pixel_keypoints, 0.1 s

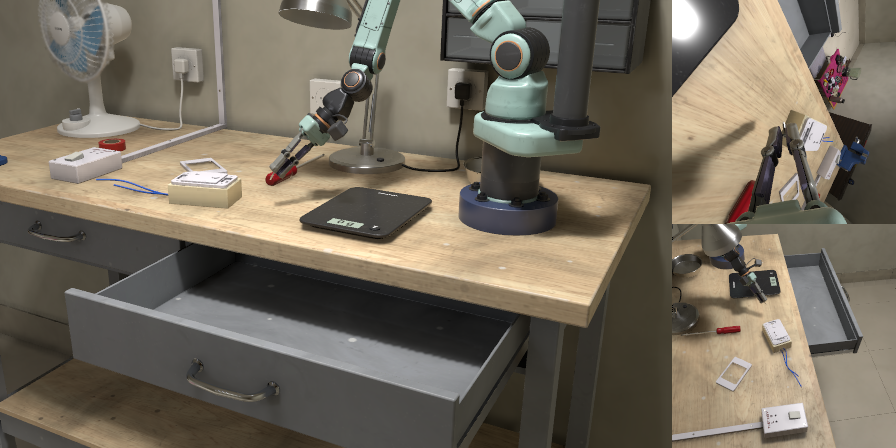R -100 -105 1402, -69 72 7, -57 -48 -67, 6. Camera 617, 0 -94 -35

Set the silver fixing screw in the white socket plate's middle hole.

R472335472431405493424400494
